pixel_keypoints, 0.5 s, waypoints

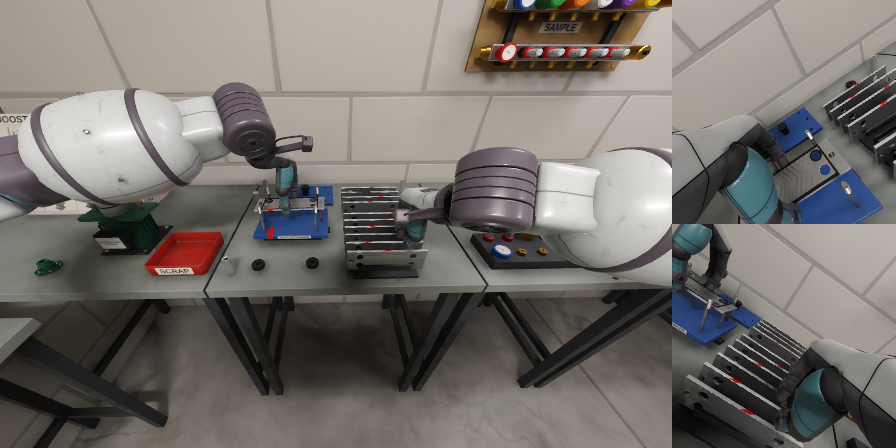R 158 31 506, 0 68 73, -3 -73 68, 11, tips 21 42 153, 29 74 155, 6 73 155. L -124 -62 588, 1 79 62, 0 62 -79, 53, tips 22 -19 153, 29 -92 155, 6 -92 155. Base. Head -1 37. Camera 1230, 0 -79 -61

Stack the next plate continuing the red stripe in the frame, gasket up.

R582466517568530522567520507t500505500i500492500m500494500 L447413530452485538455467515t500487498i500508498m501507498 B500500500 E500500
